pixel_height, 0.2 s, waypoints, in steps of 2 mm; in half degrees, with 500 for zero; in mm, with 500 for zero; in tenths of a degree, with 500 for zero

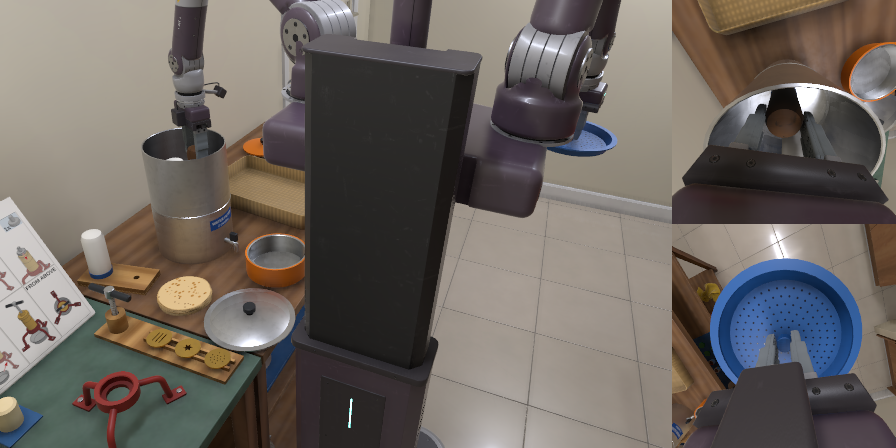R 561 457 1132, 14 97 20, 83 0 -56, 21. L -329 566 1190, 0 100 -1, 63 0 -77, 49. Base. Camera 1579, 2 54 84, 100 -3 0

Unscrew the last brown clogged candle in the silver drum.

R570130561500500500495 L196150507502446500490 B500500500
